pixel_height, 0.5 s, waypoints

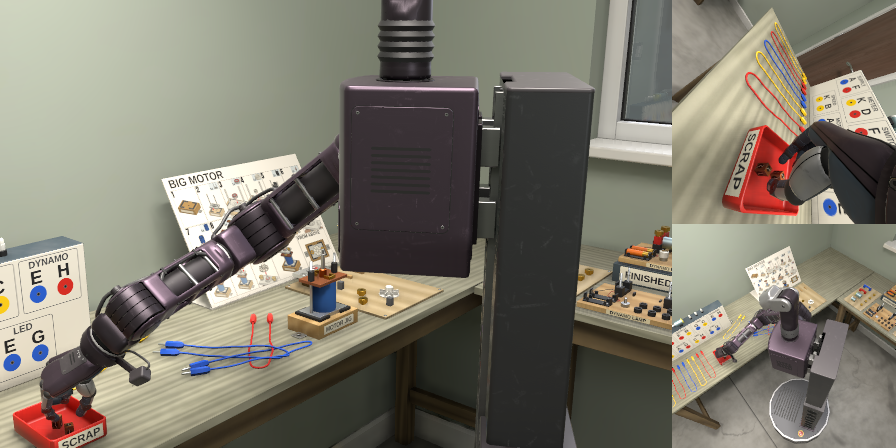R -393 558 996, -18 91 38, -91 0 -42, 12, tips 12 22 104, 13 57 106, 5 37 61, -8 34 55, -18 33 49. Base. Camera 599, 0 26 97, 100 0 0

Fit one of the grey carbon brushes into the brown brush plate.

R147303161478510491501t500500500i500500500m500500500r500500501l500500500 B500500500
